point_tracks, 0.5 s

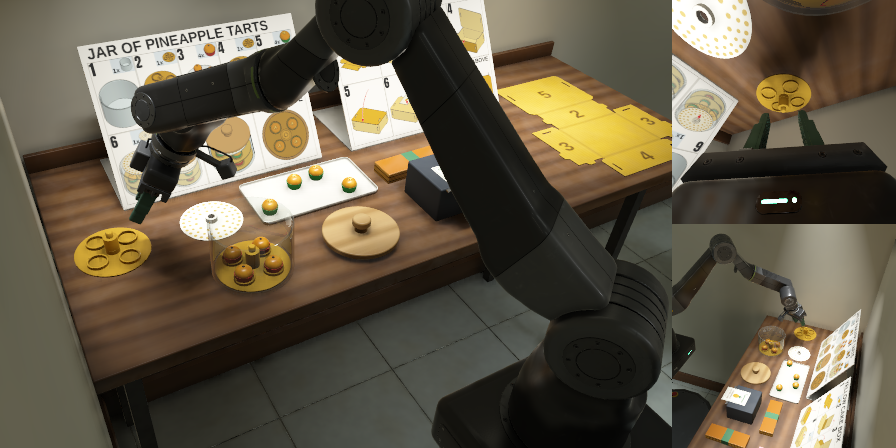R -317 -30 1022, -53 64 56, 4 68 -74, 40. Base. Camera 739, 4 -78 -63
0: (168.2, 152.7, 0.955)
1: (143.5, 192.6, 1.044)
2: (136.4, 216.9, 1.000)
base: (0.000, 0.000, 0.000)

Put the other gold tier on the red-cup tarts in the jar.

0: (153.2, 174.8, 0.967)
1: (131.0, 207.7, 1.061)
2: (114.4, 229.8, 1.015)
